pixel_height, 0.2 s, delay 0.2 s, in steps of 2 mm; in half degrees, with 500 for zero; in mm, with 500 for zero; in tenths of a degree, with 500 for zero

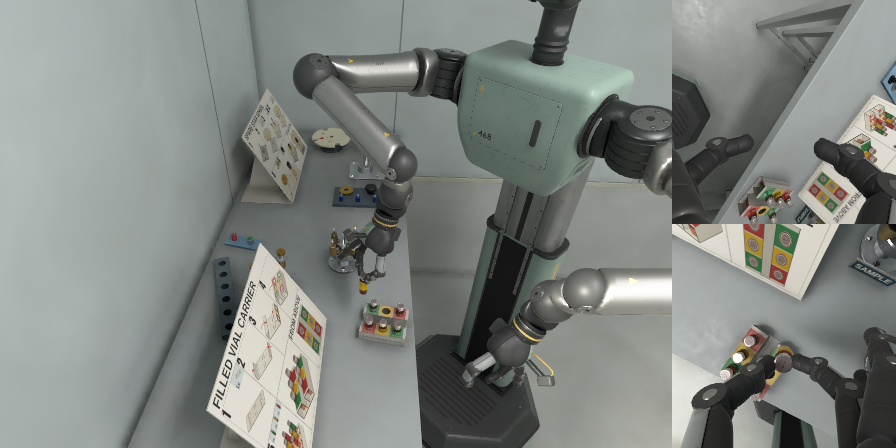R 61 796 812, -28 95 -15, -46 0 89, 12, tips 0 -16 144, 23 82 144, 0 14 146, -23 79 145. L 278 825 527, -45 88 -13, -79 -46 -41, 54, tips 0 37 133, 23 -102 129, 0 -35 134, -23 -103 129. Base. Camera 1808, -1 62 79, 100 1 0

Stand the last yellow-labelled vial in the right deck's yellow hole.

R388289483500509499488t500511496i500500500m500483492r500501500 L477381492500500500501t500501500i500500500m500500500r500500500 B500500500
